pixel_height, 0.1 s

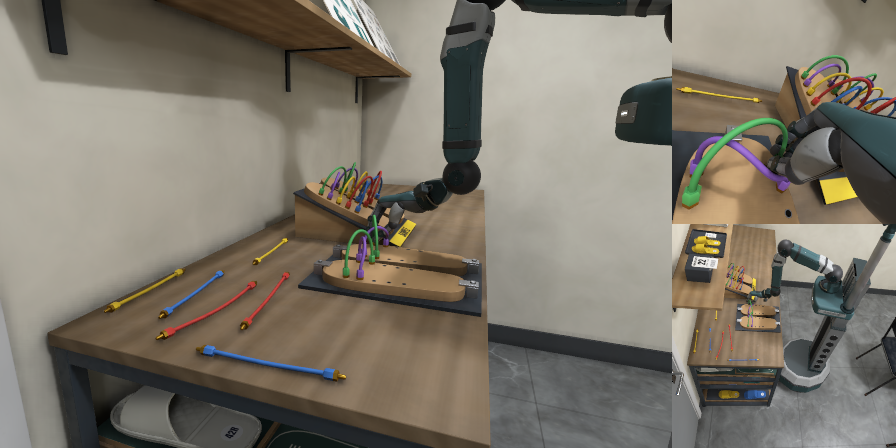R 96 258 899, -44 90 -4, -55 -23 80, 1, tips 19 41 123, 24 58 126, 4 55 126. Base. Camera 307, 0 25 97, 100 -1 0

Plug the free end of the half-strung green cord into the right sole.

R375237048500500500512t497490501i500504500m501507500 B500500500
